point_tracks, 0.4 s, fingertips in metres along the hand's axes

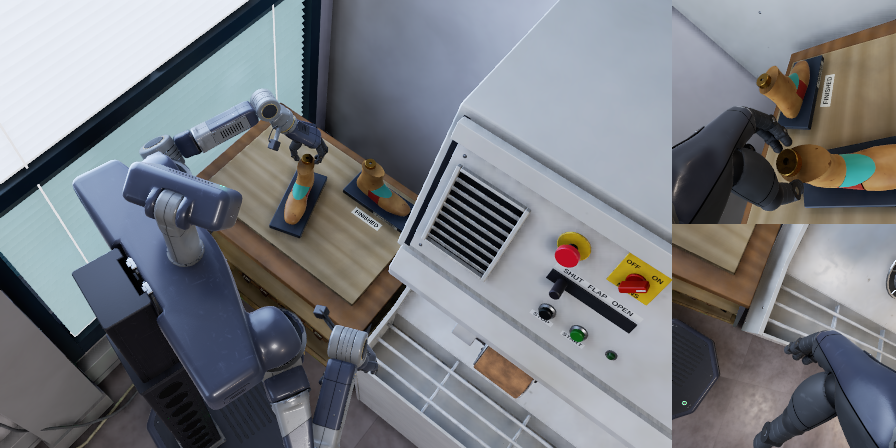R 14 337 1458, -39 66 64, 71 -23 67, 96, tips 15 -12 123, 21 106 124, 4 106 125, -13 107 122, -28 104 102. L -84 -192 1835, -6 50 87, -100 -4 -4, 42, tips 15 -18 125, 24 -75 125, 7 -75 125, -10 -41 63, -21 -39 58. Base. Camera 1666, 6 -50 -86
0: (362.8, 341.0, 1.381)
1: (322.8, 379.0, 1.420)
2: (358.1, 359.7, 1.497)
3 thumb: (0.015, -0.012, 0.123)
4 index: (0.021, 0.106, 0.124)
5 middle: (0.004, 0.106, 0.125)
6 ring: (-0.013, 0.107, 0.122)
7 little: (-0.028, 0.104, 0.102)
10: (306.8, 131.2, 1.731)
11: (295.4, 156.4, 1.833)
12: (316.8, 157.3, 1.836)
13 thumb: (0.015, -0.018, 0.125)
14 index: (0.024, -0.075, 0.125)
15 middle: (0.007, -0.075, 0.125)
16 ring: (-0.010, -0.041, 0.063)
17 little: (-0.021, -0.039, 0.058)
base: (0.000, 0.000, 0.000)

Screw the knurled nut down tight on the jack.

0: (363.0, 341.1, 1.381)
1: (323.0, 379.0, 1.420)
2: (358.3, 359.7, 1.497)
10: (307.1, 131.2, 1.730)
11: (298.8, 163.1, 1.822)
12: (313.8, 151.0, 1.846)
15 middle: (0.006, -0.076, 0.125)
16 ring: (-0.010, -0.040, 0.066)
17 little: (-0.021, -0.039, 0.059)
